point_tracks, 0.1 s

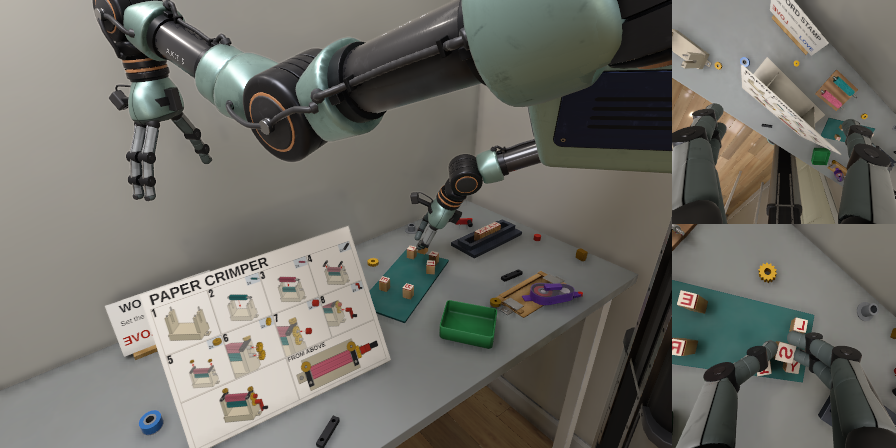R 224 44 1100, -27 65 71, 31 -64 70, 13, tips 0 -15 145, 12 12 145, -12 17 147. L -260 -85 687, 9 87 48, 38 -47 80, 126, tips 0 75 145, 12 -74 147, -12 -74 147. Base. Camera 1472, -9 -87 -48
0: (441.2, 208.7, 1.015)
1: (419.7, 244.0, 1.089)
2: (421.8, 235.7, 1.112)
3: (0.000, -0.015, 0.145)
4: (0.012, 0.012, 0.145)
5: (-0.012, 0.017, 0.147)
10: (154.1, 95.9, 0.630)
11: (203.8, 155.3, 0.746)
12: (142.5, 189.0, 0.629)
13: (0.000, 0.075, 0.145)
14: (0.012, -0.074, 0.147)
15: (-0.012, -0.074, 0.147)
base: (0.000, 0.000, 0.000)

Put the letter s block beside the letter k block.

0: (455.8, 202.1, 1.040)
1: (432.8, 238.4, 1.105)
2: (431.8, 233.4, 1.121)
3: (0.000, -0.012, 0.144)
4: (0.012, 0.010, 0.145)
5: (-0.012, 0.010, 0.145)
10: (153.2, 96.3, 0.630)
11: (203.1, 155.6, 0.745)
12: (141.6, 189.5, 0.629)
